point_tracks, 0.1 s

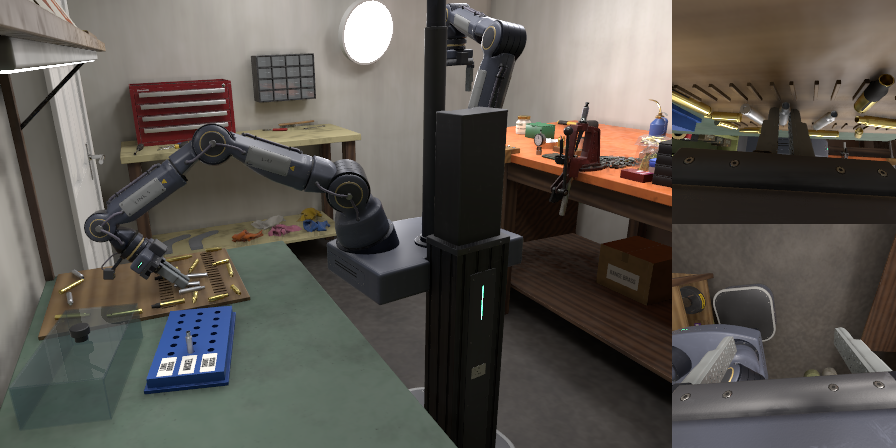R 383 -438 1720, 4 95 31, 87 -18 45, 110. L -371 139 1284, 74 60 30, -13 -31 94, 10. Base. Camera 547, -4 -95 -31
0: (454.3, 48.9, 1.682)
1: (437.3, 89.3, 1.690)
2: (468.4, 86.5, 1.749)
10: (139.5, 251.2, 1.248)
11: (182.5, 277.9, 1.298)
12: (180.7, 283.0, 1.270)
base: (0.000, 0.000, 0.000)

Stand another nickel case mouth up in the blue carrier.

0: (454.0, 48.9, 1.682)
1: (437.0, 89.2, 1.690)
2: (468.1, 86.5, 1.749)
10: (140.7, 245.8, 1.232)
11: (181.9, 275.4, 1.282)
12: (181.1, 278.7, 1.263)
